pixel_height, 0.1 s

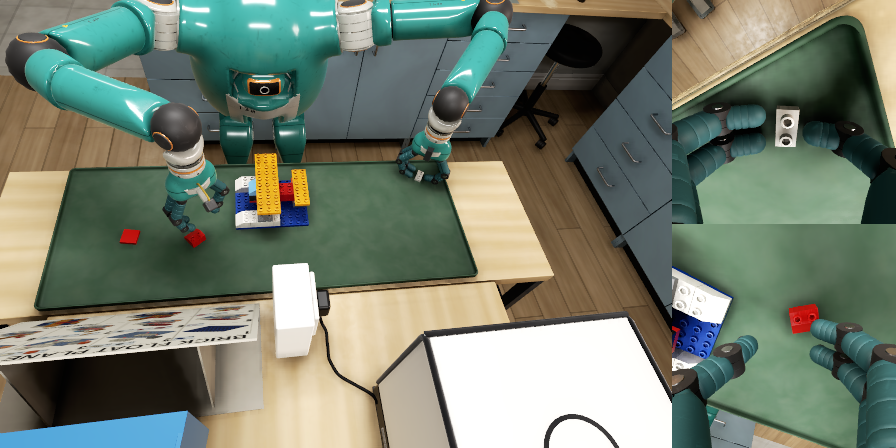R -183 693 452, 0 100 0, -76 0 -64, 41, tips 0 -30 145, 12 29 146, -12 29 146. L 307 775 664, 0 100 -2, 92 -1 -39, 26, tips 0 22 129, 12 -21 130, -12 -21 130. Base. Camera 778, 10 83 54, 99 -12 0

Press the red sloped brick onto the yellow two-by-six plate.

R189225066500483500499t500500500i500500500m500500500 L417177000500500500501t500500501i500500501m500500501 B500500500
